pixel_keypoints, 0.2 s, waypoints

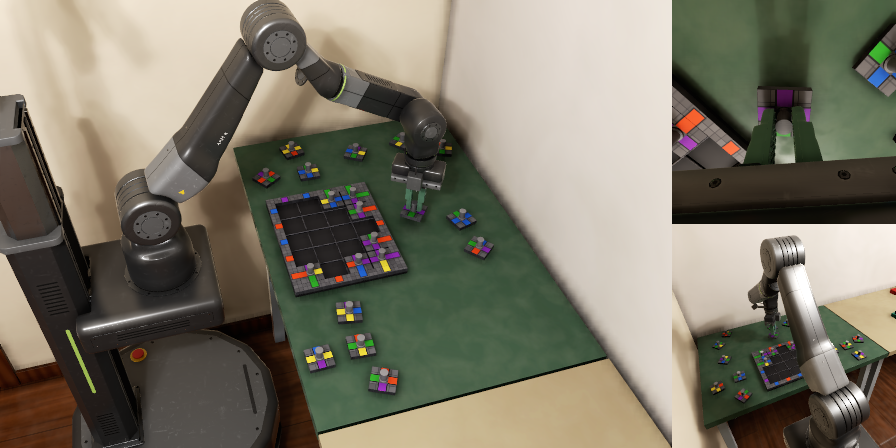R 180 -46 1542, 0 72 69, 95 21 -22, 14. Base. Camera 1079, 0 -73 -69

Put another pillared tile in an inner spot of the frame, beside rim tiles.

R580397485569456487579463485 B500500500
